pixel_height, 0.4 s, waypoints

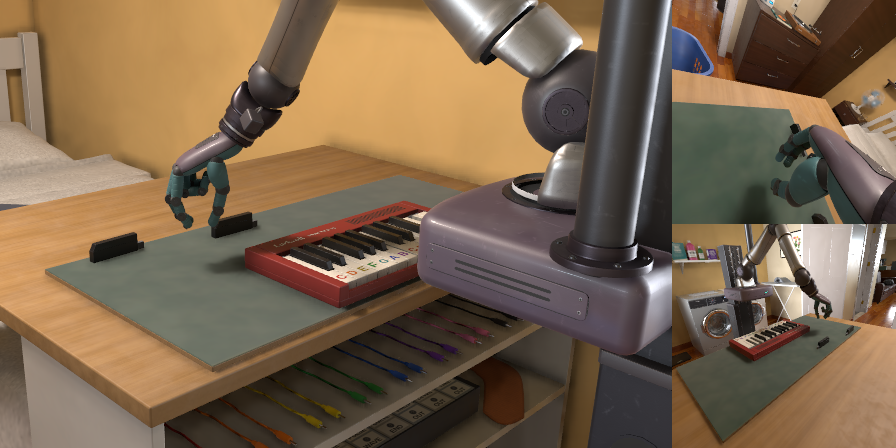R -196 402 1187, 1 100 -1, -100 1 -4, 22, tips 15 28 125, 24 65 126, 6 66 125, -10 40 66, -22 39 60. Base. Camera 496, 1 32 95, 100 -3 0

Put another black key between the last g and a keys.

R135205094501571501499t500501500i501500500m500499500r500501500l500500500 B500499500
